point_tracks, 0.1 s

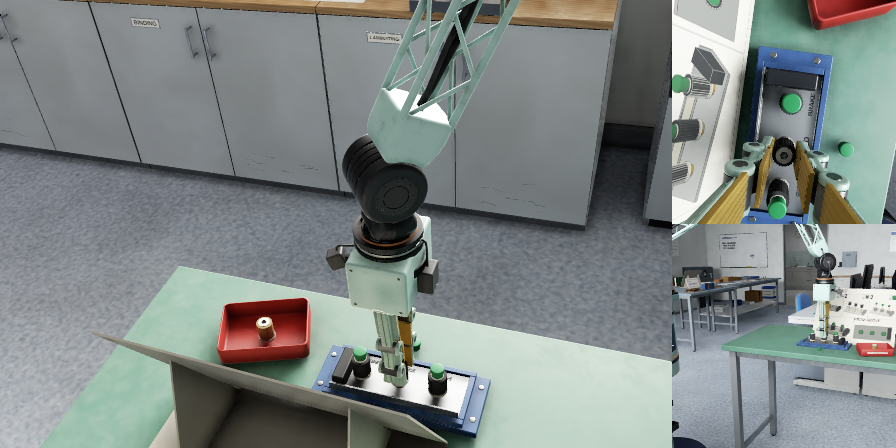R 93 205 1092, 11 77 63, 36 -62 70, 27. Camera 921, -11 -77 -63
0: (393.1, 304.1, 1.016)
1: (392.8, 372.7, 1.075)
2: (402.2, 349.2, 1.108)

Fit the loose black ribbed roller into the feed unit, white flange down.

0: (393.2, 306.6, 1.020)
1: (391.8, 377.8, 1.074)
2: (403.5, 348.6, 1.115)
